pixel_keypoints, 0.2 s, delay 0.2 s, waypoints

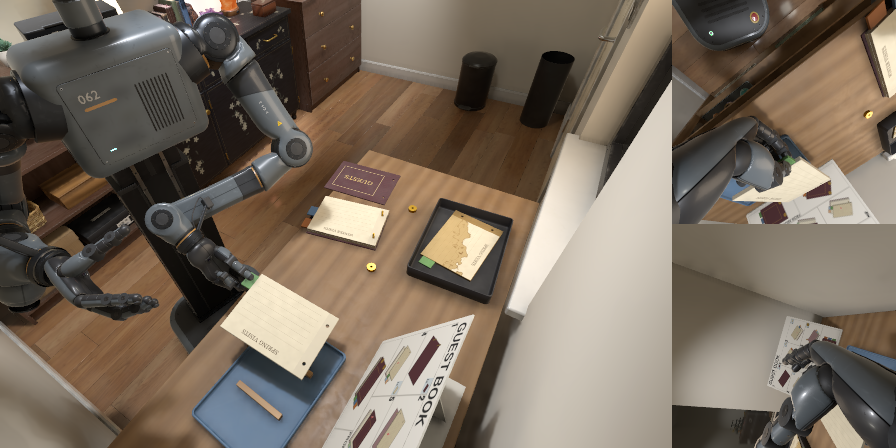R -318 64 574, 92 -39 2, 38 87 -32, 96, tips 17 -13 122, 29 106 123, 6 107 125, -18 107 121. L -197 118 841, 87 35 -34, -2 -68 -74, 0, tips 17 -49 120, 25 -64 124, 6 -66 123, -14 -43 56. Camera 812, -5 -68 -73

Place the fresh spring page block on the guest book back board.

R222606501287511500301613500 L373546500412571498413579498t507470480i498519493m500515494r500501500
